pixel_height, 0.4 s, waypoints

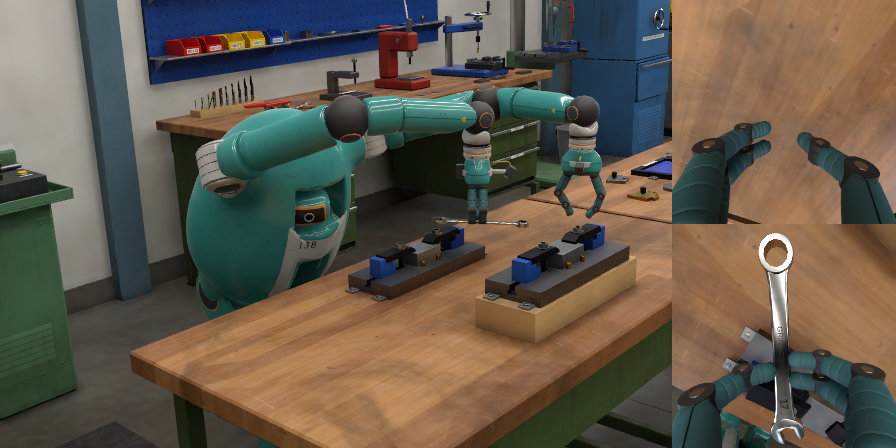R 285 565 1866, -1 100 0, -12 0 -99, 11, tips 0 -16 130, 12 12 131, -12 12 131. L 547 584 1986, -1 100 -1, -93 0 37, 28, tips 0 23 145, 12 -22 146, -12 -22 147. Base. Camera 665, -1 28 96, 100 5 0

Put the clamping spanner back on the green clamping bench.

R437236106499529497489t500510494i500492496m500491496 L579209080500500500501t500500500i500501500m500500500
